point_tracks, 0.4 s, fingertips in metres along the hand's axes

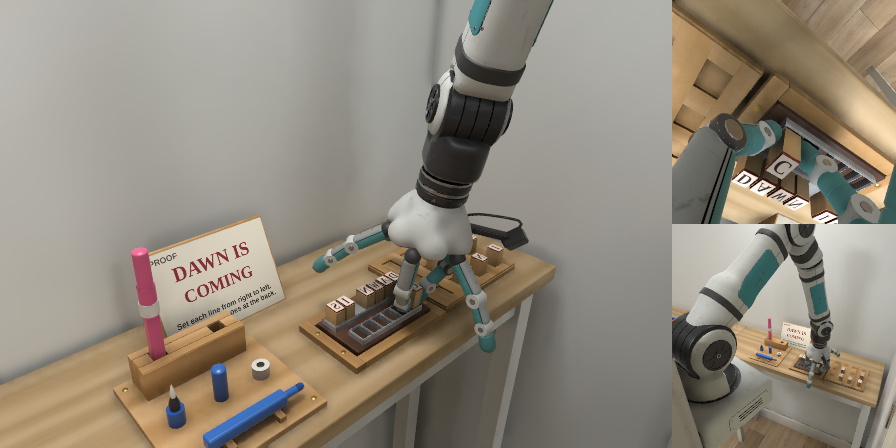R 91 92 678, -18 83 53, -88 10 -46, 81, tips 0 -17 147, 110 -36 130, 8 9 147, -69 95 130, -112 -36 129. Base. Camera 420, 1 -89 -45
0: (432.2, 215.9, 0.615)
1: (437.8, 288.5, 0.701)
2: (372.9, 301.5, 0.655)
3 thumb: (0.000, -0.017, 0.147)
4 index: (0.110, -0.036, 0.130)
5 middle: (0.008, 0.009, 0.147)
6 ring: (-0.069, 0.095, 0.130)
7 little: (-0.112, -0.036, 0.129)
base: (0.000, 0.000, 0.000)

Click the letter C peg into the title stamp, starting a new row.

0: (432.6, 216.7, 0.616)
1: (442.7, 288.2, 0.705)
2: (368.2, 303.2, 0.652)
3 thumb: (0.000, -0.030, 0.145)
4 index: (0.112, -0.036, 0.129)
5 middle: (0.017, 0.015, 0.146)
6 ring: (-0.069, 0.094, 0.130)
7 little: (-0.111, -0.037, 0.130)
